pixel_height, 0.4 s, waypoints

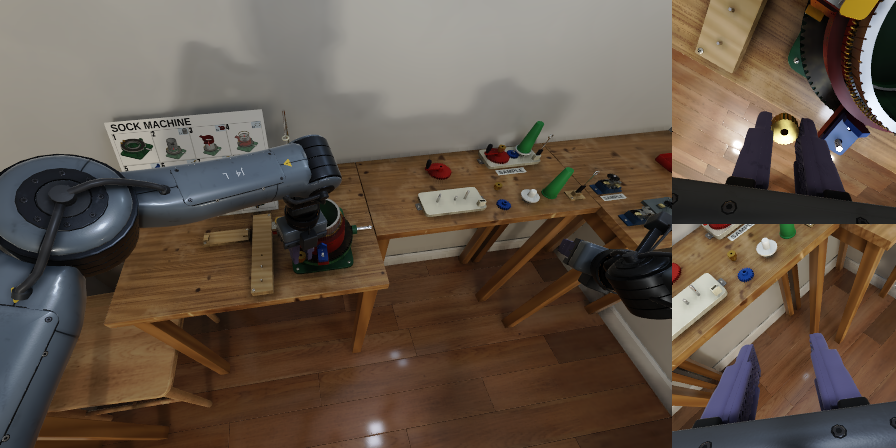R 486 487 298, 35 67 65, 88 0 -47, 45. L -82 578 347, -11 99 -8, 88 13 45, 23. Base. Camera 715, 0 80 60, 100 0 0

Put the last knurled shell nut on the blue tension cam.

R580251228 L320248152508479492477 B500500500
